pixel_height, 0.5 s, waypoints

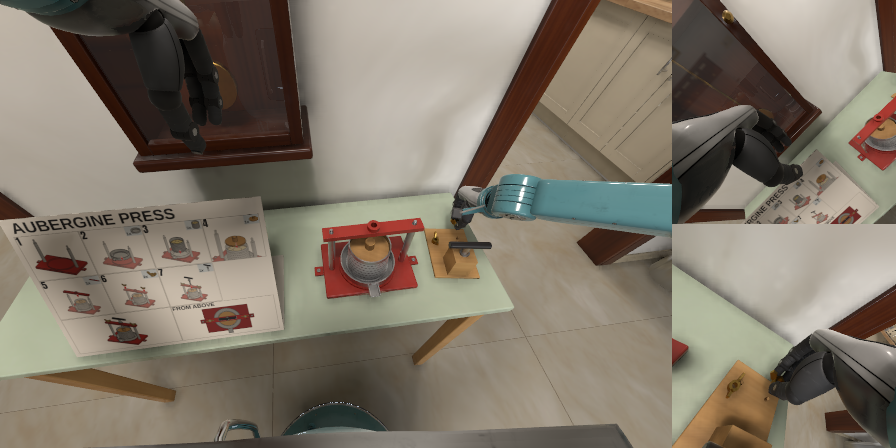R 308 525 423, 0 100 0, 12 -1 99, 10, tips 15 33 125, 21 57 126, 4 58 125. L -136 150 245, 0 100 0, 3 0 -100, 32, tips 15 -23 125, 21 -70 126, 4 -70 125. Base. Head -2 52. Camera 602, 0 79 62, 100 0 0

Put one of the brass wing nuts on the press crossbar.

R465195172500493500490t500505499i500496499m500497499 L200124452500500500499t500500500i500500500m501500501 B500500500
